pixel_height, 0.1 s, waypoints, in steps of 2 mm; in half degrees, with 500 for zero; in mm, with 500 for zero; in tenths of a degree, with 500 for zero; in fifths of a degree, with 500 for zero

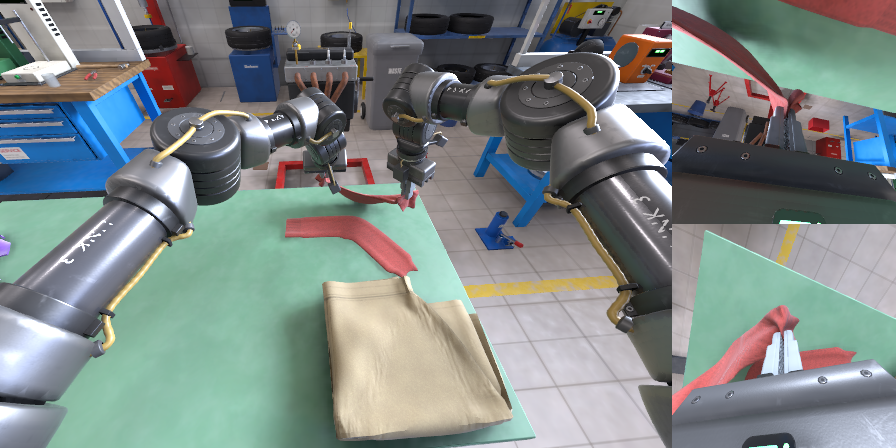R 195 438 558, 13 98 11, 64 0 -77, 3. L -33 435 648, -4 80 60, -100 0 -7, 3. Base. Head 0 45. Camera 1351, 0 71 71, 100 0 0

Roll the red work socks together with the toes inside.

R406190464500500500499 L322170465500499500497 B500500500 E496501
